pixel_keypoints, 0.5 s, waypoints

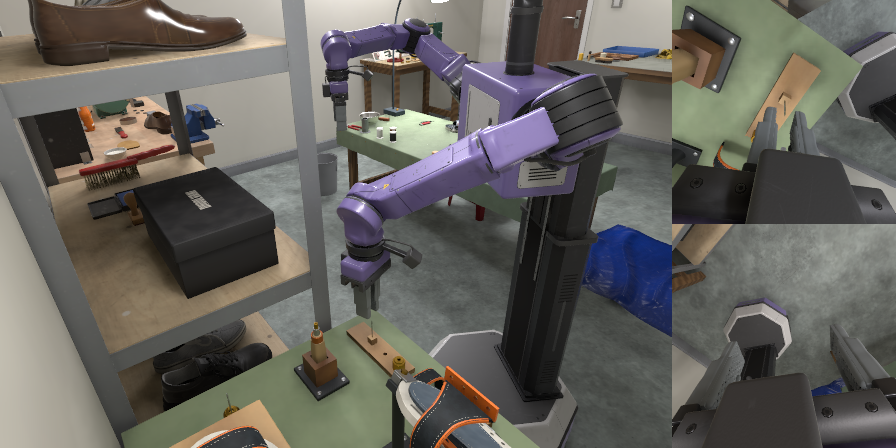R 13 -309 1349, 6 88 48, -8 -47 88, 94. L 60 159 857, 6 88 48, 59 -41 69, 18. Base. Camera 1454, -6 -88 -48

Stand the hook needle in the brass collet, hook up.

R501285500 L531574529537641527527657528 B500500500
